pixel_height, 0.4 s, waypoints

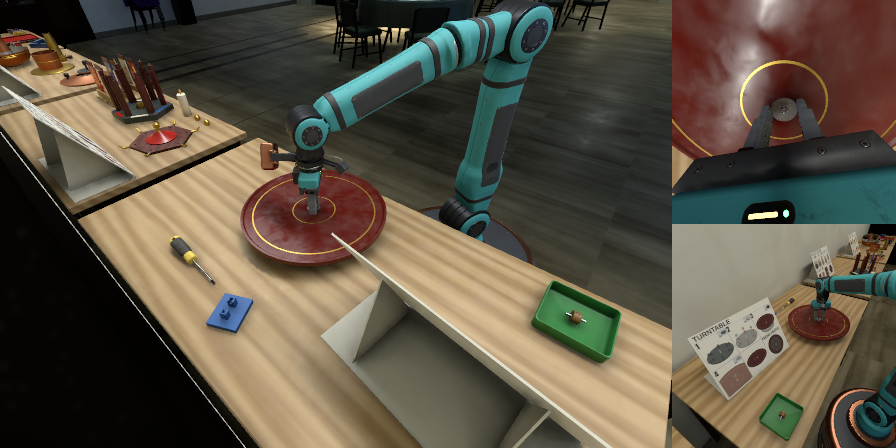R -73 540 682, 0 100 0, -6 0 -100, 35. Base. Camera 603, -1 67 74, 100 2 0

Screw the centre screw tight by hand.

R313204062501623500494 B500499500
